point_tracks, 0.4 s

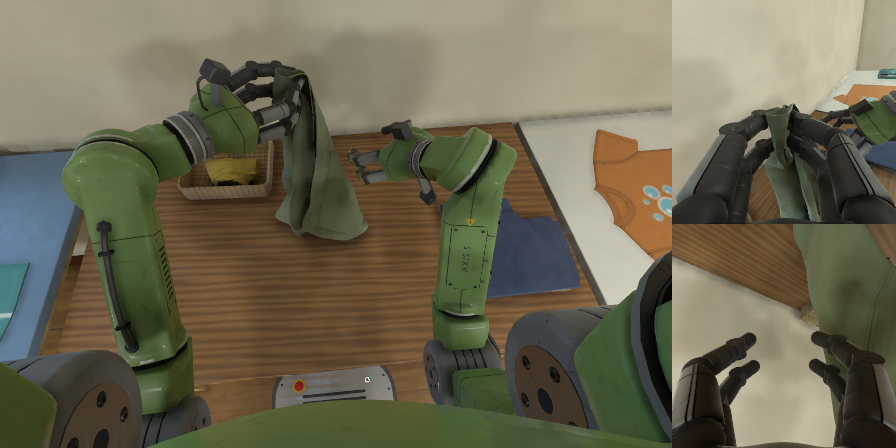R 75 -142 625, -38 -28 88, -80 58 -16, 60, tips 18 -38 146, 18 38 146, -18 38 147, -18 -38 147. L -67 -195 470, 66 -56 49, 69 71 -12, 0, tips 16 7 148, 18 -8 148, -18 -7 148, -18 9 148. Base. Head -5 62. Camera 804, 0 -47 -88
0: (410.9, 155.4, 0.519)
1: (390.3, 137.7, 0.631)
2: (357.5, 160.5, 0.618)
3: (0.018, -0.038, 0.146)
4: (0.018, 0.038, 0.146)
5: (-0.018, 0.038, 0.147)
6: (-0.018, -0.038, 0.147)
10: (219.0, 122.4, 0.411)
11: (293.5, 92.6, 0.469)
12: (284.1, 83.4, 0.471)
13: (0.016, 0.007, 0.148)
14: (0.018, -0.008, 0.148)
15: (-0.018, -0.007, 0.148)
16: (-0.018, 0.009, 0.148)
base: (0.000, 0.000, 0.000)
head: (-0.088, 1.082)

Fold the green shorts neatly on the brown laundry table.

0: (416.3, 162.8, 0.510)
1: (399.0, 142.5, 0.622)
2: (364.5, 164.7, 0.613)
3: (0.018, -0.039, 0.146)
10: (216.9, 118.7, 0.405)
11: (292.6, 88.0, 0.462)
12: (283.1, 78.8, 0.464)
13: (0.018, -0.025, 0.128)
14: (0.018, 0.034, 0.118)
15: (-0.018, 0.035, 0.117)
16: (-0.018, -0.033, 0.118)
